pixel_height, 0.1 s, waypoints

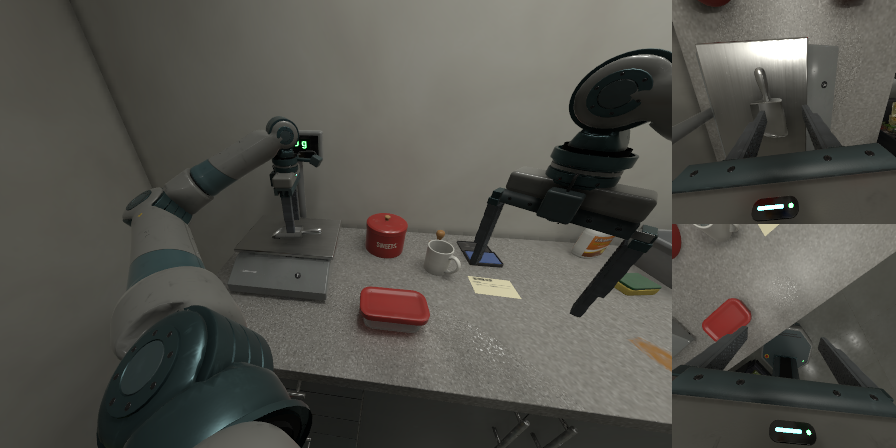R 301 260 269, 0 100 0, 61 0 -79, 128. L -132 345 597, 0 100 2, -3 2 -100, 64. Camera 529, 0 51 86, 100 0 0

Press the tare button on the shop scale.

R521277269500500500500 L291232181505507500460
